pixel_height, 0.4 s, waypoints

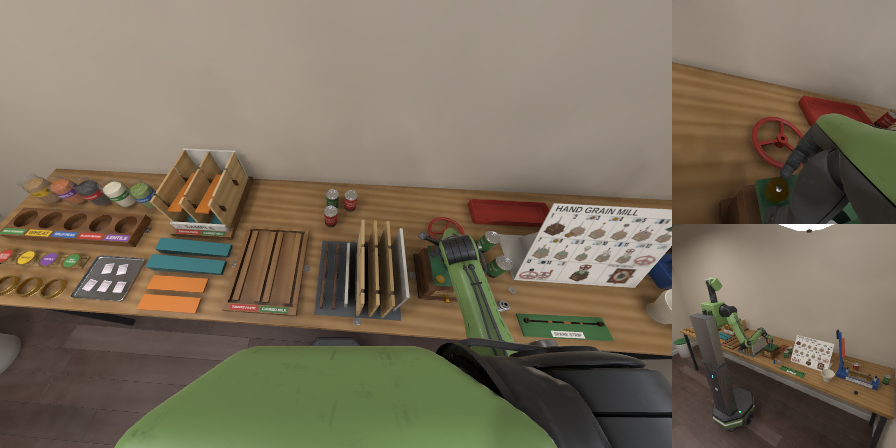R 333 675 325, -7 100 5, 67 0 75, 19, tips 15 23 124, 15 72 126, 7 43 71, -10 41 63. Base. Head 0 58. Camera 803, 0 85 53, 100 0 0

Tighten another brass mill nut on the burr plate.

R434247130499495498498t500501501i500498499m500501503r500499503 B500500500
